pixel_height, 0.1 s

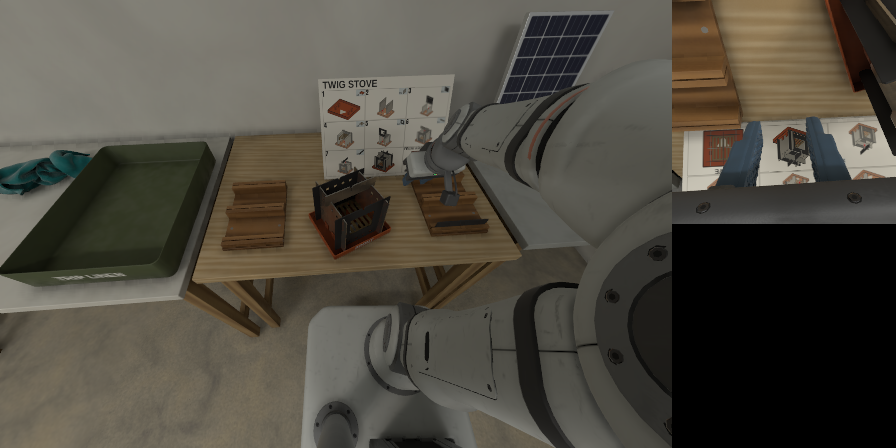R 201 405 427, -6 89 46, -99 0 -13, 34. Base. Camera 564, 0 81 58, 100 0 0

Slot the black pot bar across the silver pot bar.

R418181152499521500500
